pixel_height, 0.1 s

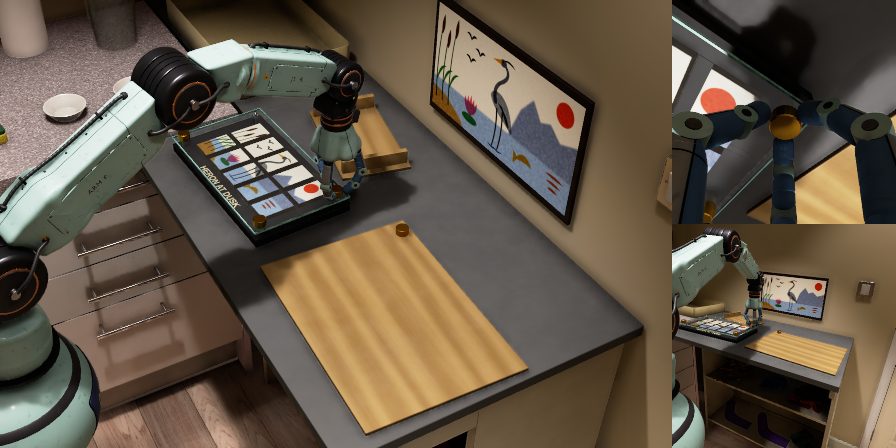R 0 1120 1445, -1 100 -1, 62 0 -79, 24, tips 0 -20 146, 18 10 146, -17 9 146. Base. Camera 1171, 0 64 77, 100 0 0

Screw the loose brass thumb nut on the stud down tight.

R335187051500443501499t500500500i500499500m500500500 B500500500
